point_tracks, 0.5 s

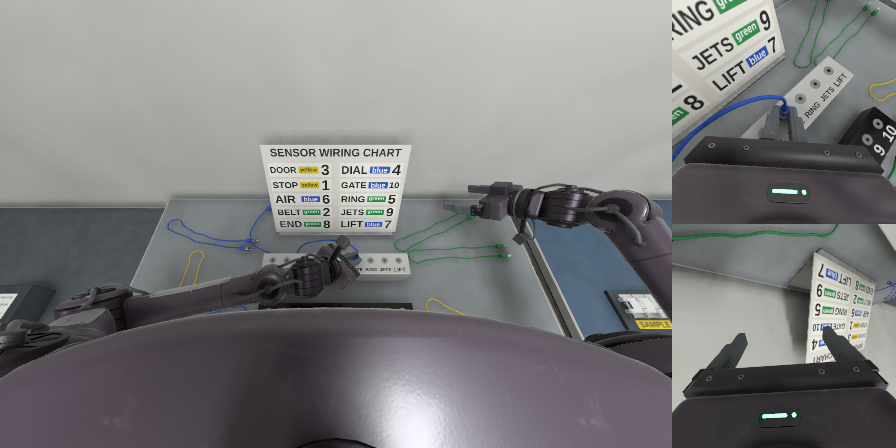R 347 -74 620, -55 -20 81, -79 45 -42, 110. L 55 100 646, 55 -6 83, 64 66 -38, 12. Base. Head 0 60. Camera 709, 0 -50 -87
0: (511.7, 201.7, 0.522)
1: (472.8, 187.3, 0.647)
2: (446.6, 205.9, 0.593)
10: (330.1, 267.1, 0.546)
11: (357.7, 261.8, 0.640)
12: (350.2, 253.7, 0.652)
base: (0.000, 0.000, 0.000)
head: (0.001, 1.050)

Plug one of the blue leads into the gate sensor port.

0: (511.6, 201.4, 0.523)
1: (472.7, 187.1, 0.648)
2: (446.5, 205.7, 0.593)
10: (330.2, 267.9, 0.551)
11: (355.7, 261.6, 0.648)
12: (351.0, 256.6, 0.656)
head: (-0.001, 1.050)
